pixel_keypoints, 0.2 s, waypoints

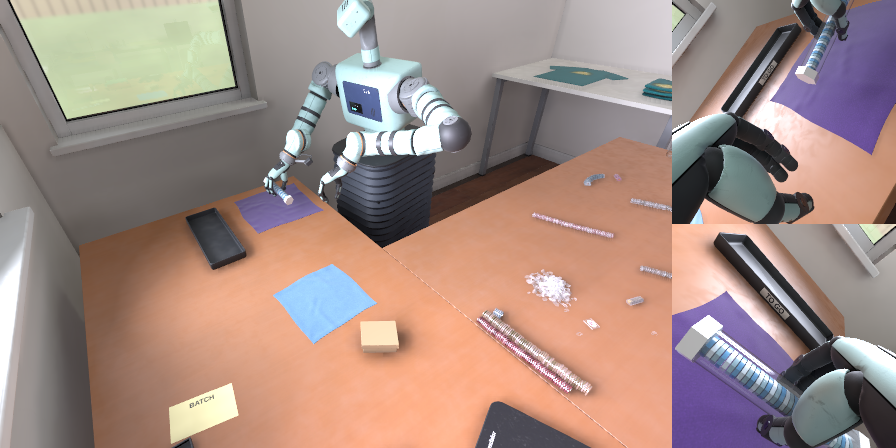R -212 -115 1332, -3 84 54, -85 26 -45, 16, tips 12 24 104, 18 52 105, 3 53 104. L -16 -90 1224, 5 82 58, 96 -20 21, 22, tips 13 -22 105, 18 -57 105, 4 -56 106. Base. Camera 714, -5 -82 -57

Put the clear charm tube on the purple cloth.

R439407506445453501439455506t500506499i499495500m500497499 L492410500t500500500i500500500m500500500 B500500500
